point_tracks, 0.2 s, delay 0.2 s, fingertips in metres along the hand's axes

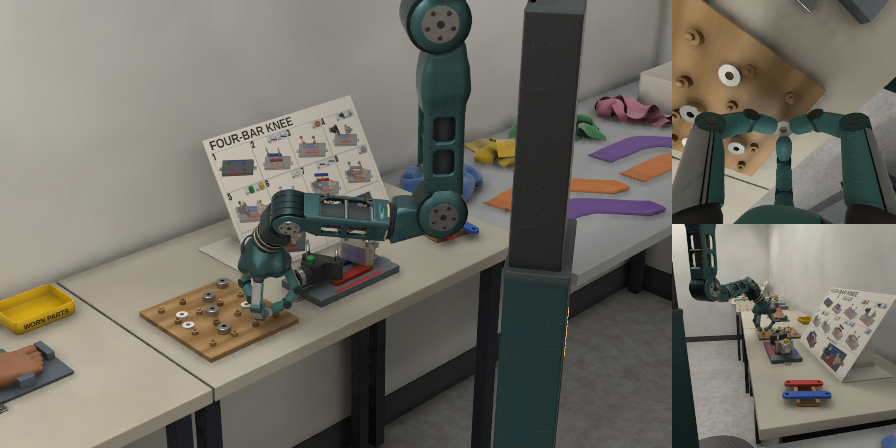R -130 168 2042, 1 91 42, 72 29 -63, 17, tips 0 -17 136, 14 8 136, -15 8 136. Base. Camera 1052, -1 -91 -42
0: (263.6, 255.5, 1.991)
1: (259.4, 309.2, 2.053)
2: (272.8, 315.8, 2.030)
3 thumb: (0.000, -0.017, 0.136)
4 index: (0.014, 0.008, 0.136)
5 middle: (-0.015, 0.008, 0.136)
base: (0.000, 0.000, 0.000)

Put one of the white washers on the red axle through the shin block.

0: (289.6, 224.3, 2.025)
1: (288.6, 278.8, 2.084)
2: (294.0, 283.6, 2.066)
3 thumb: (0.000, -0.016, 0.135)
4 index: (0.010, 0.006, 0.134)
5 middle: (-0.011, 0.007, 0.134)
